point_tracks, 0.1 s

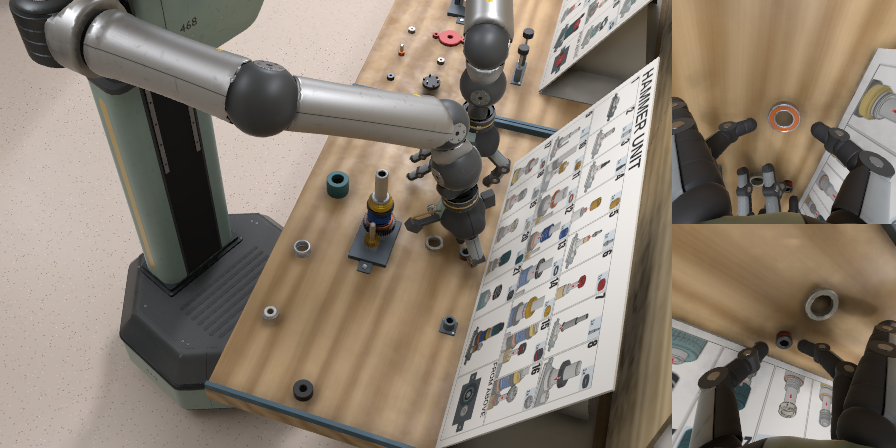R 229 41 1397, 19 56 80, -31 -74 59, 33, tips 0 -28 144, 23 99 132, 0 23 146, -23 101 131. L 246 -85 1494, 1 63 78, 98 16 -14, 60, tips 0 40 137, 23 -103 129, 0 -38 138, -23 -101 130. Camera 1945, 0 -62 -78
0: (460.5, 207.3, 1.300)
1: (471.2, 258.1, 1.381)
2: (458.8, 235.2, 1.413)
3: (0.000, -0.028, 0.144)
4: (0.023, 0.099, 0.132)
5: (0.000, 0.023, 0.146)
6: (-0.023, 0.101, 0.131)
10: (473.3, 132.1, 1.401)
11: (486.5, 181.2, 1.489)
12: (444.2, 174.7, 1.500)
13: (0.000, 0.040, 0.137)
14: (0.023, -0.103, 0.129)
15: (0.000, -0.038, 0.138)
16: (-0.023, -0.101, 0.130)

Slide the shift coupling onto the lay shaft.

0: (459.7, 210.1, 1.306)
1: (467.0, 254.2, 1.395)
2: (461.5, 243.9, 1.409)
3: (0.000, -0.011, 0.140)
4: (0.023, 0.100, 0.132)
5: (0.000, 0.001, 0.137)
6: (-0.023, 0.100, 0.131)
10: (473.3, 132.1, 1.401)
11: (486.6, 181.2, 1.489)
12: (444.2, 174.7, 1.500)
14: (0.023, -0.102, 0.130)
16: (-0.023, -0.103, 0.129)
